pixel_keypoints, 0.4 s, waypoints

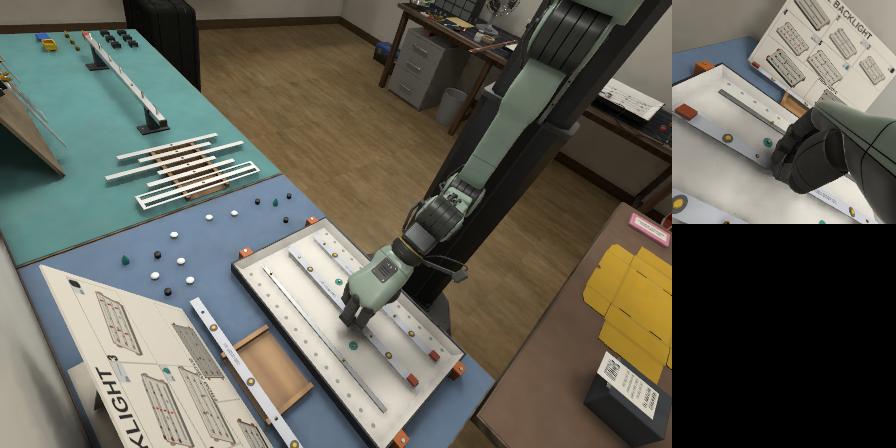R 52 198 724, -27 69 67, -74 30 -61, 0, tips 20 48 147, 30 64 149, 8 68 150, -13 52 68. Base. Camera 1469, 23 -67 -70

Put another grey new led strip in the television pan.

R543593506526639505519646505t501506498i499500500m500496498r500500500 B500500500
